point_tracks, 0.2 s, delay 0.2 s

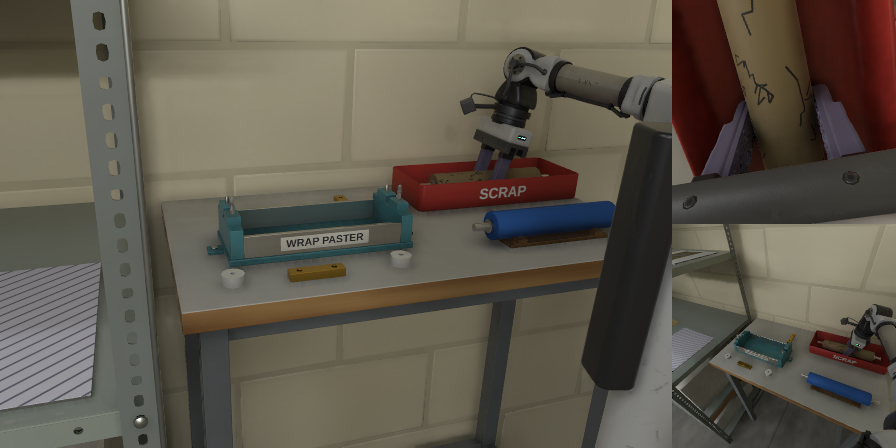R 282 -74 1151, -28 92 28, -31 -36 88, 44. Camera 350, 3 -94 -35
0: (506.0, 123.0, 1.118)
1: (492.8, 189.3, 1.123)
2: (475.0, 179.0, 1.180)

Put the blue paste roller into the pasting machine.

0: (506.5, 122.0, 1.117)
1: (496.0, 190.0, 1.113)
2: (472.7, 176.6, 1.188)
